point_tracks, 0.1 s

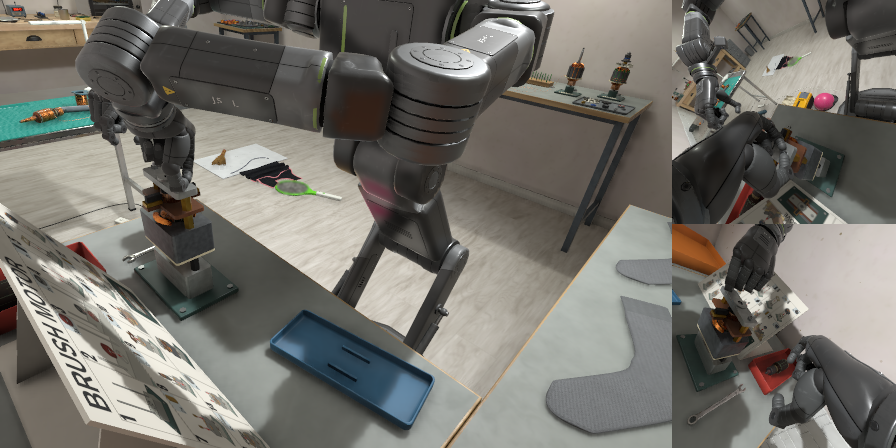R -374 -140 727, -11 97 24, -13 22 -97, 33, tips 15 13 109, 15 80 110, 7 43 74, -10 40 66, -22 39 59. L -222 -53 594, -7 85 52, 14 52 -84, 0, tips 17 -36 106, 19 -55 108, 7 -45 63, -10 -43 56, -22 -41 51. Base. Camera 1303, 6 -85 -52
0: (125.1, 74.1, 0.698)
1: (134.8, 144.2, 0.752)
2: (116.1, 145.2, 0.701)
3: (0.015, 0.013, 0.109)
4: (0.015, 0.080, 0.110)
5: (0.007, 0.043, 0.074)
6: (-0.010, 0.040, 0.066)
7: (-0.022, 0.039, 0.059)
10: (171.8, 104.5, 0.532)
11: (181.7, 190.1, 0.586)
12: (184.0, 183.9, 0.603)
13: (0.017, -0.036, 0.106)
14: (0.019, -0.055, 0.108)
15: (0.007, -0.045, 0.063)
16: (-0.010, -0.043, 0.056)
17: (-0.022, -0.041, 0.051)
base: (0.000, 0.000, 0.000)

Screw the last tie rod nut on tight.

0: (125.0, 74.0, 0.699)
1: (134.7, 144.1, 0.753)
2: (115.9, 145.1, 0.701)
3: (0.015, 0.014, 0.109)
6: (-0.010, 0.040, 0.065)
7: (-0.021, 0.039, 0.059)
10: (172.6, 104.3, 0.534)
11: (180.6, 189.3, 0.588)
12: (186.8, 183.4, 0.605)
13: (0.018, -0.041, 0.103)
14: (0.020, -0.051, 0.106)
16: (-0.010, -0.043, 0.057)
